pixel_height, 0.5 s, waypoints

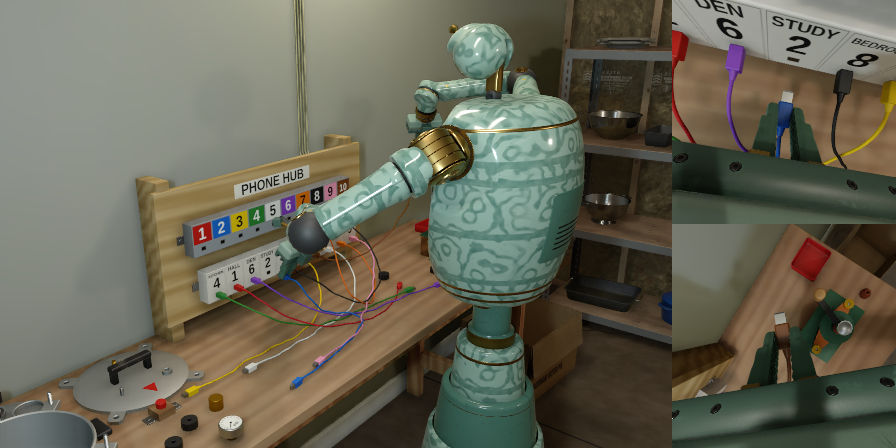R 285 431 2116, -4 91 42, 100 0 9, 14. L -155 681 1614, -39 86 32, 65 2 76, 14. Base. Camera 818, -1 32 95, 100 2 0

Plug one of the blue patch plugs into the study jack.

R420146386500500500486 L281272134500500501486 B500500500
